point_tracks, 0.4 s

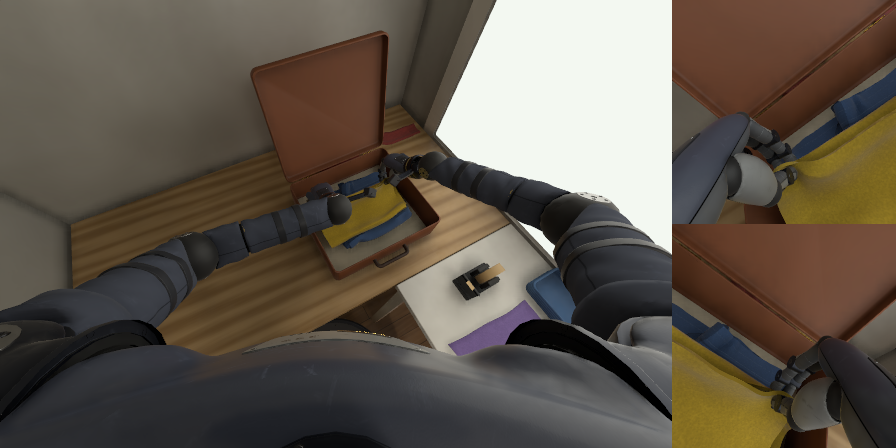R 165 -149 847, -10 40 91, -48 -82 31, 1, tips 15 40 124, 23 56 126, 6 56 126, -10 43 56, -22 42 51. L -28 -59 801, 0 36 93, 40 85 -33, 0, tips 18 -44 122, 23 -60 126, 6 -58 126, -12 -51 122, -28 -53 110. Base. Head 0 63. Camera 1588, 0 -45 -89
0: (395.4, 155.9, 0.737)
1: (385.8, 181.2, 0.843)
2: (382.4, 176.5, 0.850)
3: (0.015, 0.040, 0.124)
4: (0.023, 0.056, 0.126)
5: (0.006, 0.056, 0.126)
6: (-0.010, 0.043, 0.056)
7: (-0.022, 0.042, 0.051)
10: (325.0, 185.8, 0.689)
11: (327.5, 207.1, 0.798)
12: (325.0, 201.9, 0.805)
13: (0.018, -0.044, 0.122)
14: (0.023, -0.060, 0.126)
15: (0.006, -0.058, 0.126)
16: (-0.012, -0.051, 0.122)
17: (-0.028, -0.053, 0.110)
base: (0.000, 0.000, 0.000)
head: (-0.001, 1.099)

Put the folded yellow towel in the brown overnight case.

0: (389.2, 155.5, 0.767)
1: (381.1, 180.6, 0.872)
2: (378.0, 176.3, 0.879)
3: (0.021, 0.080, 0.099)
4: (0.018, 0.033, 0.114)
5: (0.004, 0.034, 0.112)
6: (-0.010, 0.044, 0.056)
7: (-0.022, 0.042, 0.050)
10: (321.5, 184.4, 0.719)
11: (324.8, 205.8, 0.827)
12: (322.4, 200.9, 0.834)
13: (0.021, -0.078, 0.101)
14: (0.019, -0.032, 0.113)
15: (0.005, -0.043, 0.119)
17: (-0.028, -0.052, 0.110)
